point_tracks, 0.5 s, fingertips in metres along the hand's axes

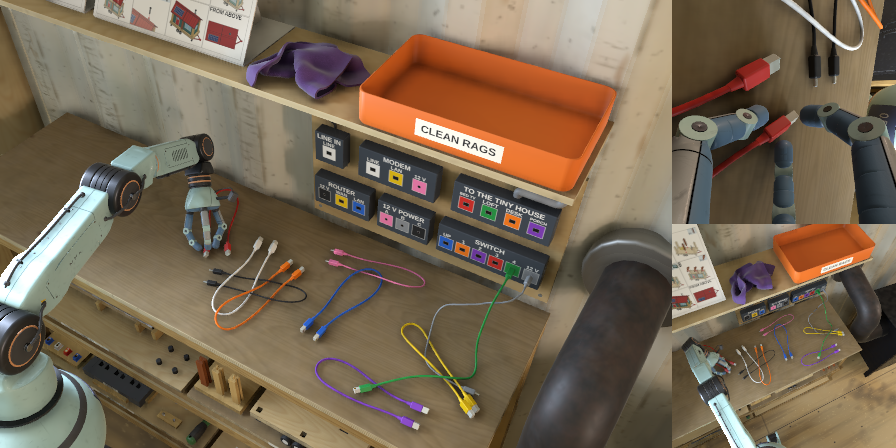R -336 53 1771, 12 99 0, -71 9 -69, 32, tips 0 -24 147, 21 12 147, -21 12 147. Base. Camera 1298, 0 -72 -70
0: (200.7, 197.8, 1.771)
1: (214.7, 242.3, 1.789)
2: (197.7, 244.5, 1.753)
3 thumb: (0.000, -0.024, 0.147)
4 index: (0.021, 0.012, 0.147)
5 middle: (-0.021, 0.012, 0.147)
base: (0.000, 0.000, 0.000)

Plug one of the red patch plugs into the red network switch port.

0: (200.9, 199.5, 1.774)
1: (209.7, 244.7, 1.781)
2: (203.2, 245.5, 1.767)
3 thumb: (0.000, -0.010, 0.144)
4 index: (0.006, 0.004, 0.142)
5 middle: (-0.006, 0.003, 0.142)
